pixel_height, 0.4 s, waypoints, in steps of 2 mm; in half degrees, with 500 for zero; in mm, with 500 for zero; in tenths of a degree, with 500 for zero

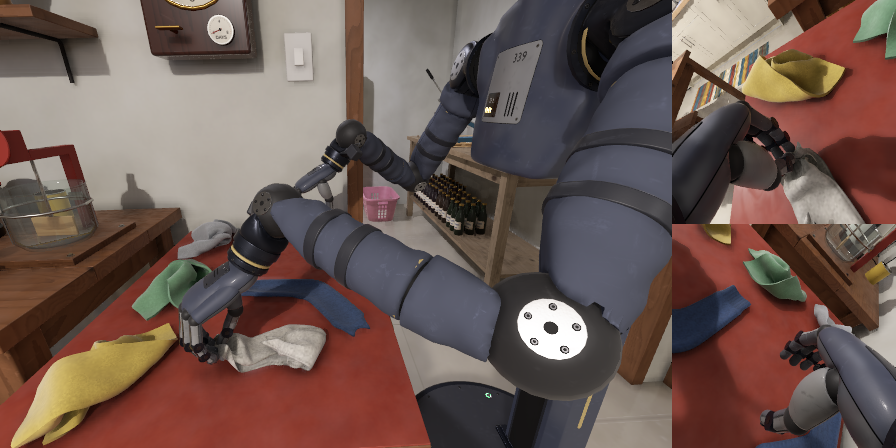R -66 252 717, 0 100 1, -98 0 -20, 66, tips 15 6 124, 21 87 125, 4 87 125, -12 88 121, -27 88 110. L -182 319 368, 0 100 0, 93 0 37, 0, tips 16 -45 121, 21 -59 125, 4 -58 124, -12 -55 121, -28 -57 109. Base. Camera 1161, -1 35 94, 100 3 0

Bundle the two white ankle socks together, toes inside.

R311218454500500500501t500500500i500500500m500500500r500500500l499501500 L219339422500500500501t500492497i500508498m500503499r500501500l500501500
